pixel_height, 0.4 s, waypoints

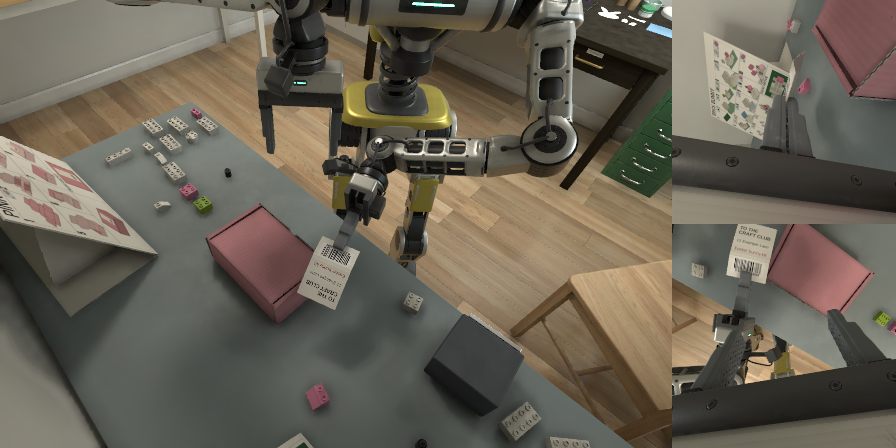R -33 372 443, 0 99 -14, -100 0 0, 85. L 35 554 388, -40 28 -87, 12 96 25, 0. Base. Camera 699, 4 79 62, 100 -5 0

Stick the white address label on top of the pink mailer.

R301144327 L339243144500500500501 B500500380
